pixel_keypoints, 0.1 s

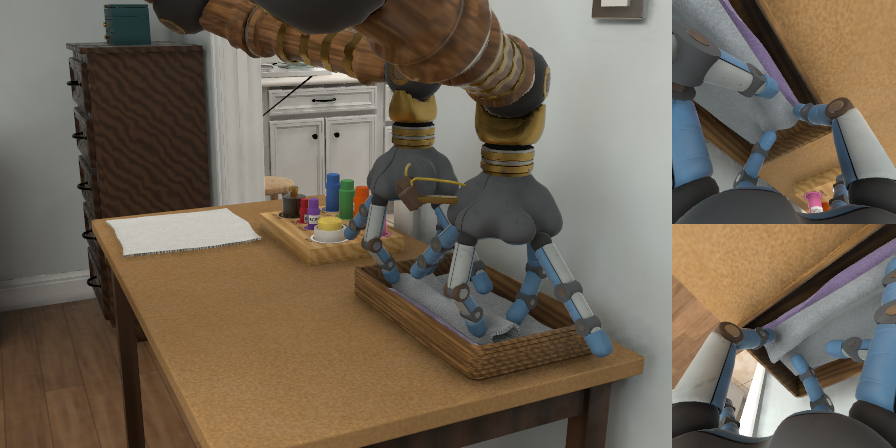R 196 113 906, 0 96 27, 82 -15 55, 42, tips 0 -31 179, 146 0 158, 0 31 179, -146 0 157. L 107 63 1086, 0 96 27, -82 16 -55, 42, tips 0 31 179, 146 0 158, 0 -31 179, -146 0 157. Base. Camera 408, 0 -96 -27

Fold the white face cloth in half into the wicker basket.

R665488498640639496677621499t500500500i500500500m500500500r500500500 L574438498555565497589552499t500500500i500500500m500499500r500500499 B500500500
